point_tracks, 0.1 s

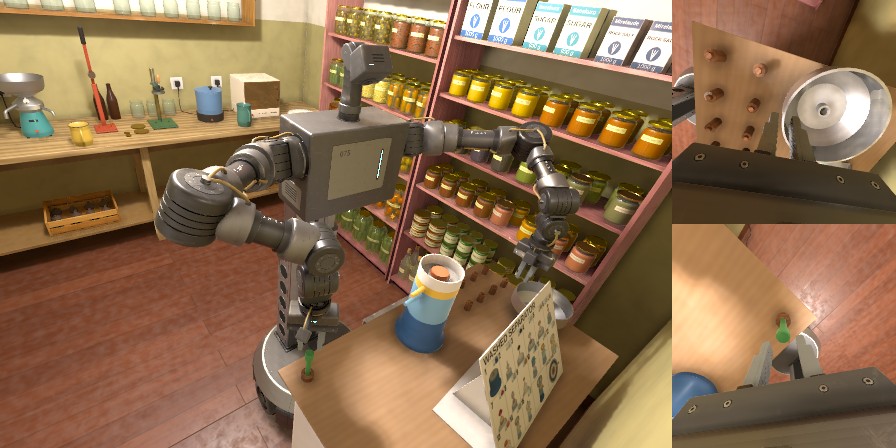R -61 283 822, -11 83 55, -99 -8 -8, 34. L 617 173 1150, -11 83 55, 63 48 -61, 16. Base. Camera 1685, 11 -83 -55
0: (312.9, 307.6, 0.756)
1: (320.5, 343.5, 0.824)
2: (297.8, 342.4, 0.820)
10: (537.7, 246.8, 1.084)
11: (527.5, 278.7, 1.139)
12: (517.0, 272.4, 1.161)
base: (0.000, 0.000, 0.000)

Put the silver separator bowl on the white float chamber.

0: (313.0, 307.7, 0.756)
1: (320.6, 343.5, 0.824)
2: (297.8, 342.4, 0.820)
10: (536.0, 250.0, 1.090)
11: (525.9, 281.6, 1.145)
12: (515.6, 275.3, 1.167)
